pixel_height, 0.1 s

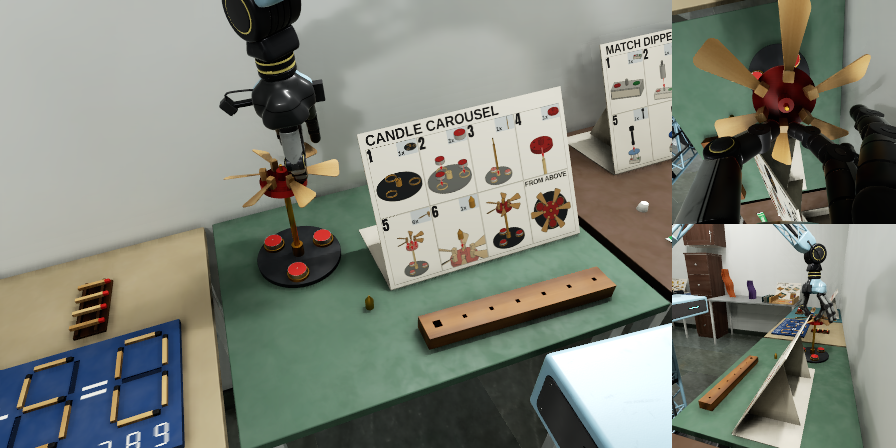R -107 423 678, 4 100 7, -6 -7 100, 7, tips 0 -17 175, 30 95 176, 0 13 177, -30 94 177. Camera 653, -6 64 76, 100 10 0

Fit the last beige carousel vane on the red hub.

R299163230500498500493t500509497i500500500m500487494r500500500
